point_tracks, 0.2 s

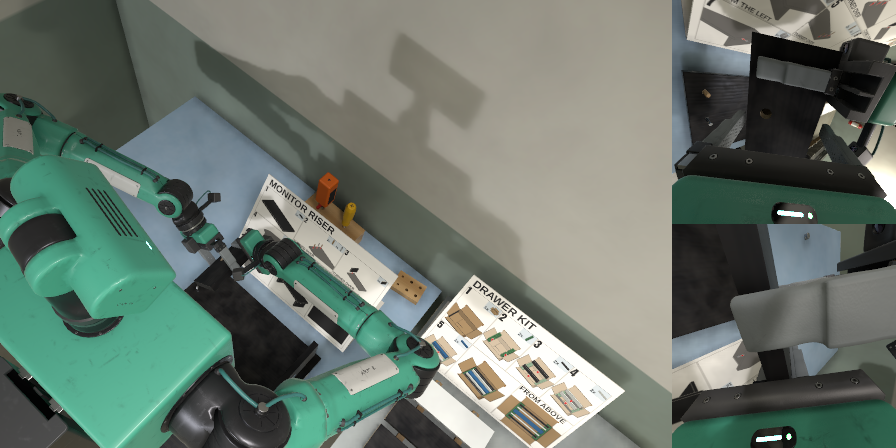R -252 60 1346, -63 -8 77, -45 -77 -45, 16. L -280 101 1288, 45 77 45, 64 7 -76, 110. Base. Camera 1378, 14 -48 -86
0: (262.4, 252.0, 1.254)
1: (241.9, 251.3, 1.355)
2: (234.5, 241.0, 1.338)
10: (194.7, 226.8, 1.234)
11: (235.3, 267.3, 1.239)
12: (210.4, 260.7, 1.338)
base: (0.000, 0.000, 0.000)

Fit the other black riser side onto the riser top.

0: (262.7, 251.9, 1.253)
1: (240.4, 249.1, 1.350)
2: (236.3, 243.3, 1.341)
10: (188.9, 218.3, 1.222)
11: (229.7, 259.6, 1.226)
12: (205.2, 253.0, 1.326)
